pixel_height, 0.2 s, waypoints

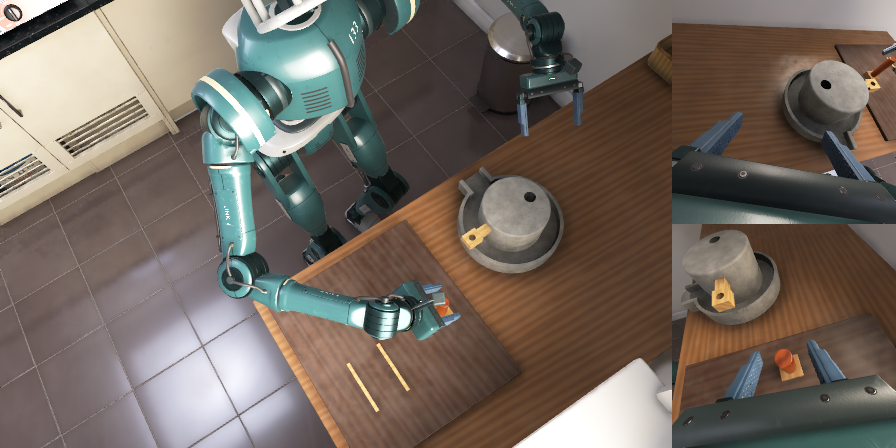R 109 1168 320, 63 70 33, 46 0 -89, 62. L 371 1098 704, 12 70 -70, -98 0 -17, 110. Base. Camera 1274, -10 91 40, 99 11 0

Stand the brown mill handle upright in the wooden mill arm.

R443302105500500500500 L550124176 B500500500
